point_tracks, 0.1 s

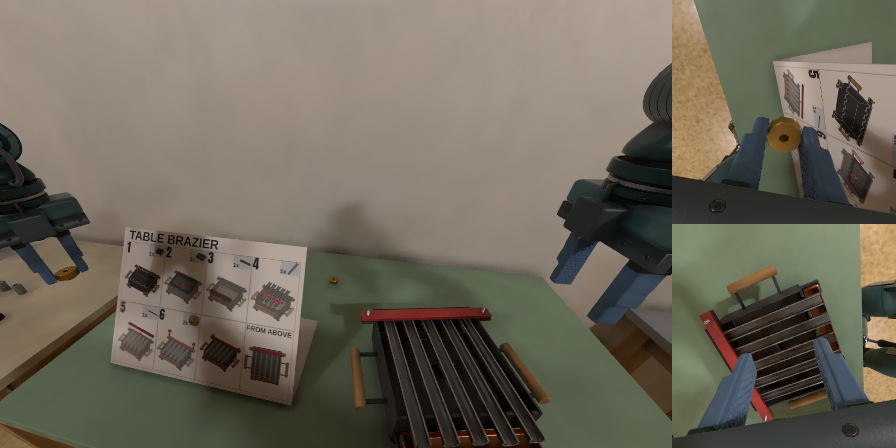R 292 80 265, 1 88 48, -14 47 -87, 50. L -462 78 382, -1 88 48, 57 -39 73, 27. Base. Camera 509, 0 -88 -48
0: (648.1, 195.8, 0.208)
1: (560.2, 271.3, 0.295)
2: (609.1, 315.4, 0.235)
10: (16.9, 204.4, 0.325)
11: (83.0, 261.9, 0.399)
12: (43.1, 276.7, 0.365)
base: (0.000, 0.000, 0.000)

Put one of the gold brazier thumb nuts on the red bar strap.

0: (648.3, 195.8, 0.208)
1: (560.3, 271.3, 0.295)
2: (609.2, 315.4, 0.235)
10: (27.6, 204.7, 0.301)
11: (84.6, 270.7, 0.365)
12: (66.4, 277.2, 0.351)
